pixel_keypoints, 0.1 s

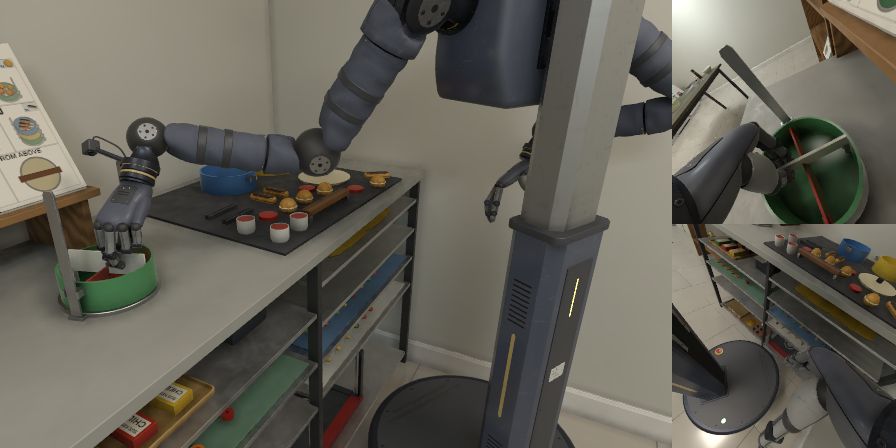R 456 -25 1213, 15 99 3, -97 14 19, 96, tips 15 -12 123, 21 106 124, 4 106 125, -13 107 122, -28 104 102. L -384 62 845, -10 91 41, 12 -40 91, 1, tips 14 -37 125, 24 -52 126, 6 -54 126, -10 -41 59, -21 -40 53. Base. Camera 1253, 0 -92 -39

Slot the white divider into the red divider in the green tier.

R671414500t500500500i500500500m500500500r500500500l500500500 L279459497285550495280557501t501494498i499503498m500503499r500500500l500500500 B500500500
